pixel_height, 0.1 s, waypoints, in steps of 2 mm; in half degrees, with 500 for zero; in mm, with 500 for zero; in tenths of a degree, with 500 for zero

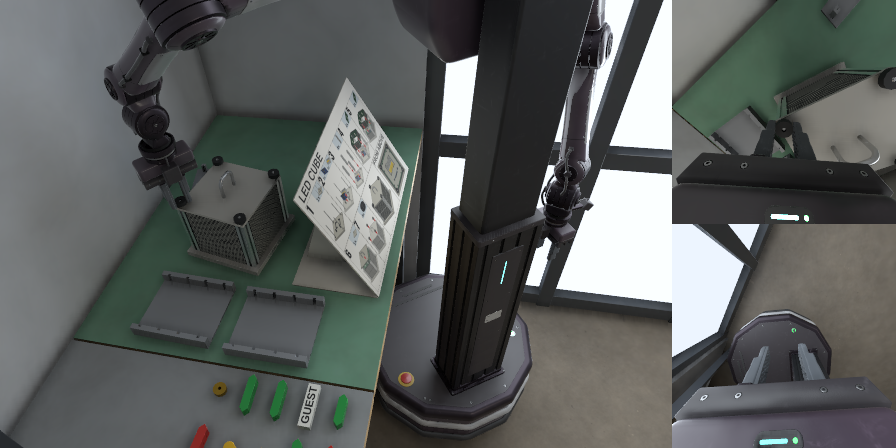R 492 1132 947, 0 100 0, 38 0 -93, 40. L -394 733 806, 0 100 0, 82 0 57, 23. Base. Camera 1724, -6 72 69, 100 8 0

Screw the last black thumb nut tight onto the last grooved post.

R544248296 L179198495500579500477 B500500500
